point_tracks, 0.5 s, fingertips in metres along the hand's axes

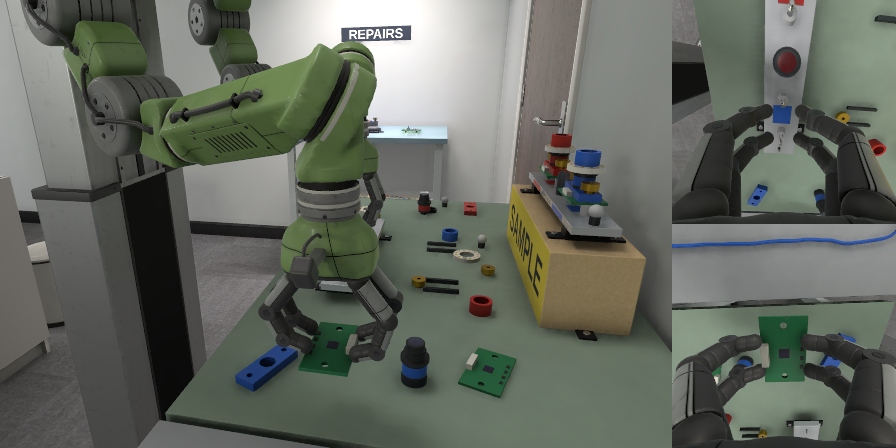R -3 130 487, 2 94 33, -97 -5 22, 38, tips 18 -29 132, 18 24 129, -18 29 131, -18 -29 131. L 29 -2 816, 3 94 33, 99 3 -17, 24, tips 19 19 147, 18 -20 147, -18 -20 146, -18 20 147. Base. Camera 366, -2 -95 -33
0: (329.0, 240.1, 0.448)
1: (358.9, 349.4, 0.480)
2: (305.8, 343.1, 0.493)
3 thumb: (0.018, -0.029, 0.132)
4 index: (0.018, 0.024, 0.129)
5 middle: (-0.018, 0.029, 0.131)
6 ring: (-0.018, -0.029, 0.131)
10: (350.3, 154.3, 0.777)
11: (363.8, 222.0, 0.812)
12: (339.3, 221.3, 0.820)
13 thumb: (0.019, 0.019, 0.147)
14 index: (0.018, -0.020, 0.147)
15 middle: (-0.018, -0.020, 0.146)
16 ring: (-0.018, 0.020, 0.147)
base: (0.000, 0.000, 0.000)

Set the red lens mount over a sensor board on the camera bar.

0: (329.0, 239.5, 0.448)
1: (358.5, 348.6, 0.481)
2: (306.2, 342.5, 0.494)
5 middle: (-0.018, 0.024, 0.129)
6 ring: (-0.018, -0.024, 0.130)
10: (350.3, 154.2, 0.777)
11: (363.8, 221.9, 0.813)
12: (339.2, 221.2, 0.820)
13 thumb: (0.019, 0.020, 0.147)
14 index: (0.018, -0.021, 0.147)
16 ring: (-0.018, 0.019, 0.146)
base: (-0.011, 0.075, 0.002)
